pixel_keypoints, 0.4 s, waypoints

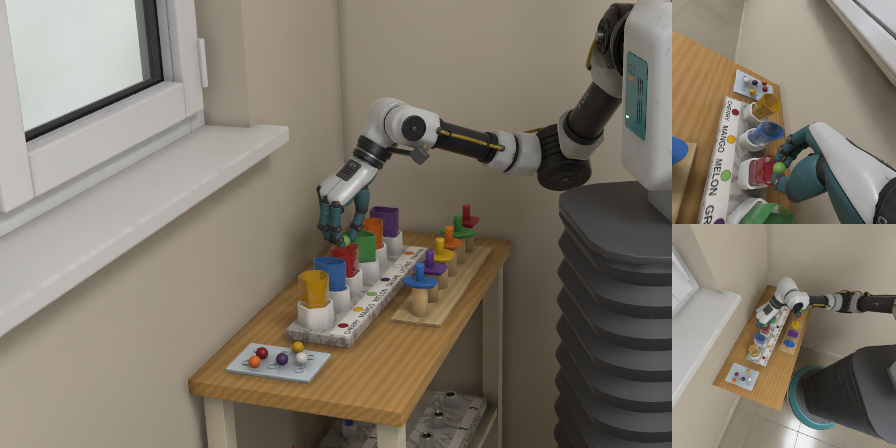R 15 23 1932, -4 89 45, -80 24 -55, 14, tips 16 31 124, 24 60 125, 7 59 125, -10 42 59, -22 41 53. Base. Camera 809, -5 -94 -34

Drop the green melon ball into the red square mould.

R510425499513514499501521500t499500500i500499500m500499500r500500500l500500500 B500500500
